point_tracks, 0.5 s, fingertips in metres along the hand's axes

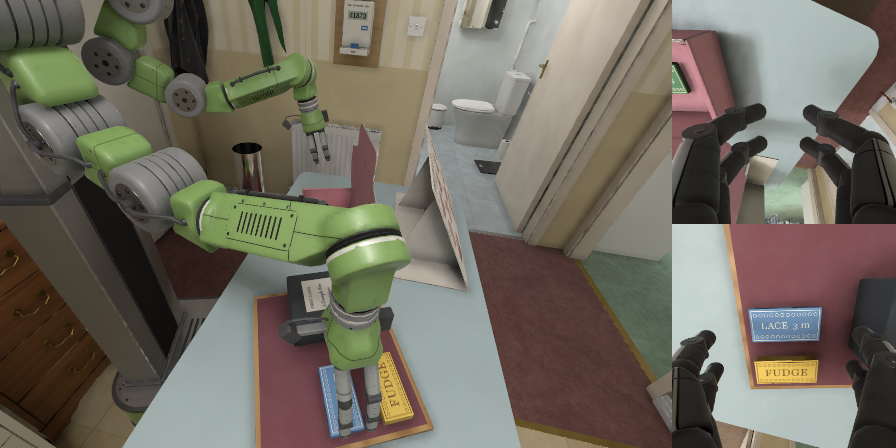R 13 222 451, -6 80 60, -22 -60 77, 126, tips 18 -73 146, 18 73 146, -18 73 146, -18 -73 146. L -47 -225 973, 21 76 61, -10 -61 79, 34, tips 18 25 146, 18 -25 147, -18 -25 147, -18 25 147. Base. Camera 553, 6 -79 -61
0: (350.8, 323.2, 0.378)
1: (357.1, 424.5, 0.395)
2: (333.1, 328.2, 0.507)
3 thumb: (0.018, -0.073, 0.146)
4 index: (0.018, 0.073, 0.146)
5 middle: (-0.018, 0.073, 0.146)
6 ring: (-0.018, -0.073, 0.146)
10: (311.0, 117.8, 0.899)
11: (320.0, 150.4, 0.994)
12: (321.0, 157.5, 0.951)
13 thumb: (0.018, 0.025, 0.146)
14 index: (0.018, -0.025, 0.147)
15 middle: (-0.018, -0.025, 0.147)
16 ring: (-0.018, 0.025, 0.147)
base: (0.000, 0.000, 0.000)

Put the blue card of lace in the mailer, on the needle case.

0: (345.4, 356.0, 0.428)
1: (351.2, 444.8, 0.444)
2: (330.5, 353.0, 0.556)
10: (311.2, 117.9, 0.899)
11: (320.1, 150.5, 0.994)
12: (321.1, 157.6, 0.951)
